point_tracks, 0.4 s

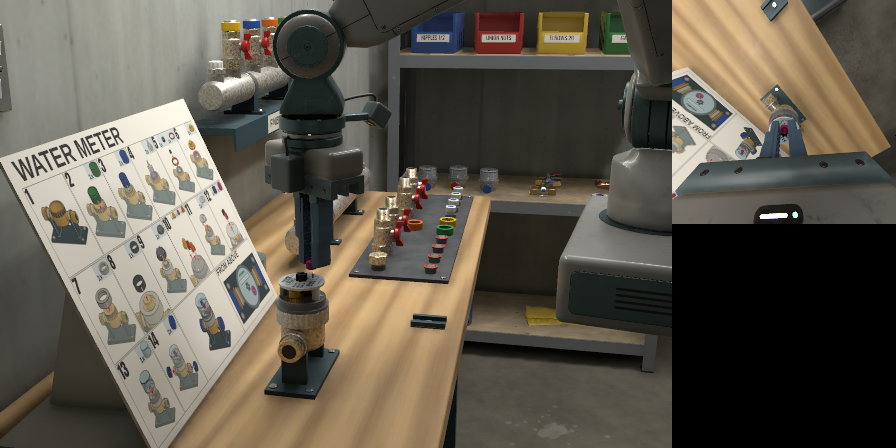R -23 32 875, 1 96 27, 66 19 -72, 11. Camera 401, -1 -96 -27
0: (311.4, 143.9, 0.843)
1: (304.6, 249.4, 0.886)
2: (322.8, 255.7, 0.864)

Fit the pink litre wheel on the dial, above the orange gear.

0: (313.7, 149.8, 0.846)
1: (307.3, 254.9, 0.889)
2: (324.5, 260.9, 0.867)
